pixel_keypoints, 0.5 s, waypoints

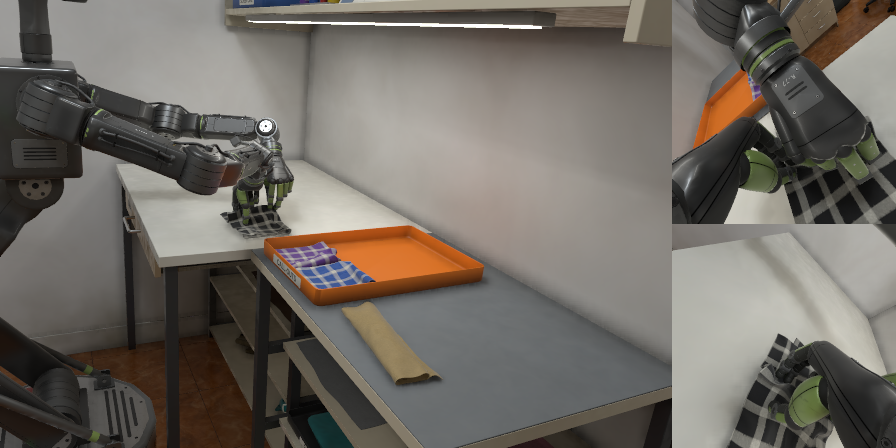R -264 -17 1627, -3 95 32, -42 -30 86, 30, tips 15 23 124, 24 69 126, 7 68 126, -10 40 66, -21 39 60. L -184 -54 1649, -7 95 30, -42 -30 86, 0, tips 15 -37 125, 22 -50 125, 4 -48 126, -10 -43 56, -22 -42 51. Base. Camera 1318, 7 -95 -30

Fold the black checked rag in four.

R406428500408493505405487495t500508500i500489500m500489500r500500499l500500500 L437409500434468502437473498t503475490i498512495m500511493r500500500l501501501 B500500500
